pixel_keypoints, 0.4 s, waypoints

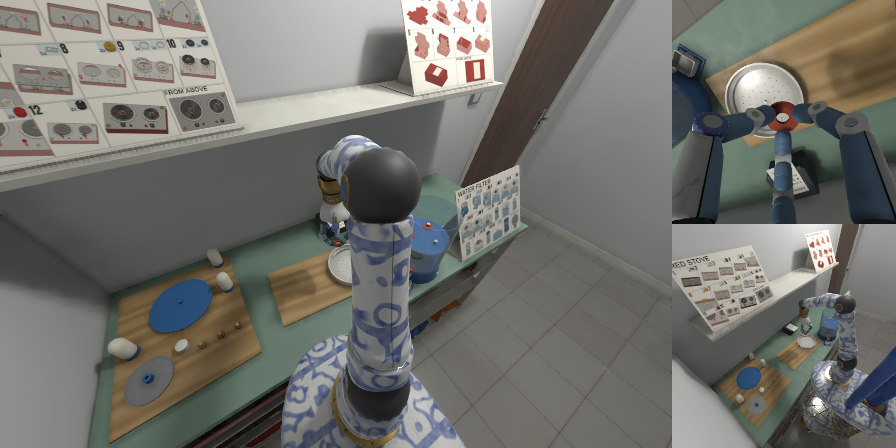R 4 51 724, 7 81 59, -87 -23 43, 21, tips 0 -18 145, 17 8 146, -16 8 145. Base. Camera 1622, 0 -73 -69

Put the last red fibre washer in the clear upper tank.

R542438482547491483539490470t500502499i494498498m506497498 B500500500
